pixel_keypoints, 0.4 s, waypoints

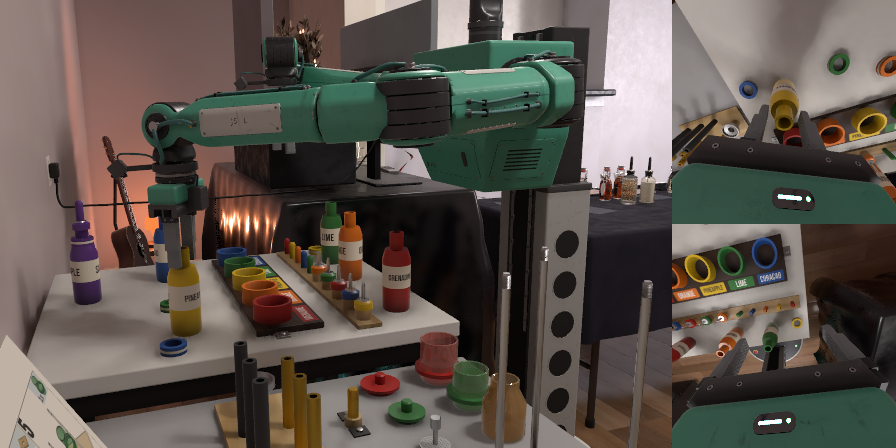R -121 -178 1394, 2 98 20, -34 -18 92, 110. L -247 52 973, 2 98 20, 18 -20 96, 44. Base. Camera 368, -1 -98 -20

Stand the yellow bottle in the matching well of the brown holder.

R445304500452385514442382487 L341436500348544479344548523 B500500500
